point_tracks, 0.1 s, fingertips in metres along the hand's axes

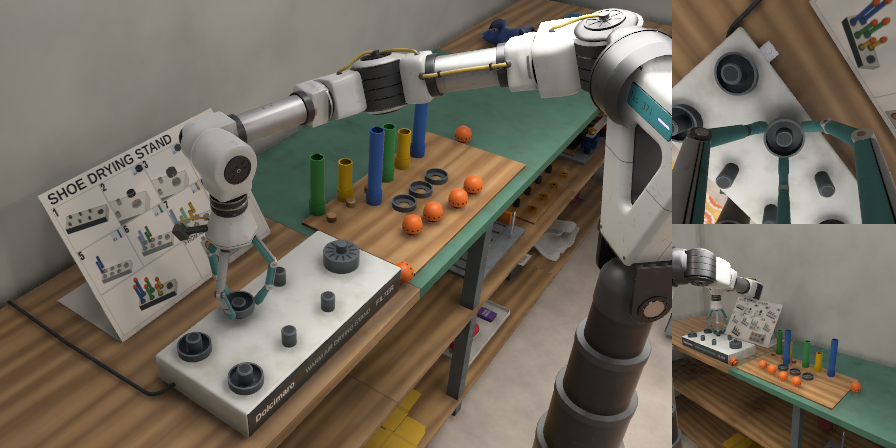R -174 138 1227, -1 81 59, 24 -57 79, 52, tips 0 -32 199, 28 17 199, -29 16 199. Base. Camera 1742, 1 -81 -58
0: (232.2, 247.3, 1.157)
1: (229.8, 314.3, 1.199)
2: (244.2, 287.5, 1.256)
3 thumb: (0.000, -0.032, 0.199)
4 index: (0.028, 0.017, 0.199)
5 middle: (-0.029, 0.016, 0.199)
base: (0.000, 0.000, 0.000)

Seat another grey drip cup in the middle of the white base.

0: (232.5, 251.1, 1.161)
1: (231.5, 314.7, 1.209)
2: (242.9, 293.5, 1.254)
3 thumb: (0.000, -0.022, 0.197)
4 index: (0.015, 0.009, 0.196)
5 middle: (-0.014, 0.006, 0.196)
